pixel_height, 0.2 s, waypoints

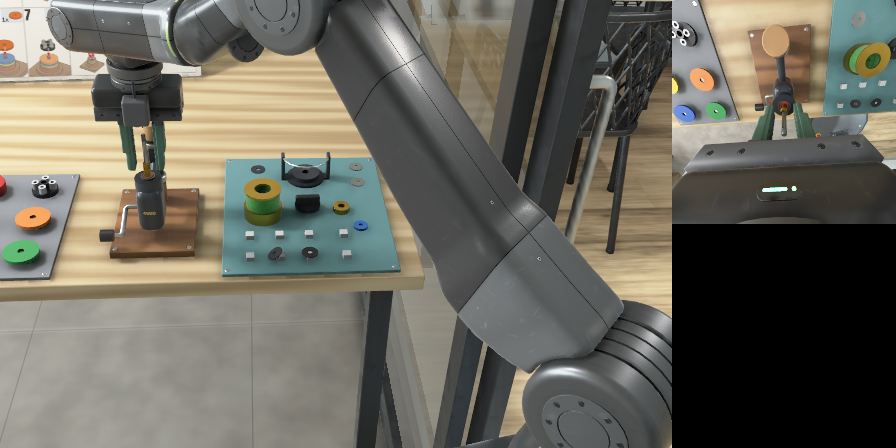R -237 602 934, 0 100 0, 100 0 9, 27. Base. Camera 734, 3 60 80, 100 -4 0

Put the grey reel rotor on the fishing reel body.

R142133173500500500540 B500500500
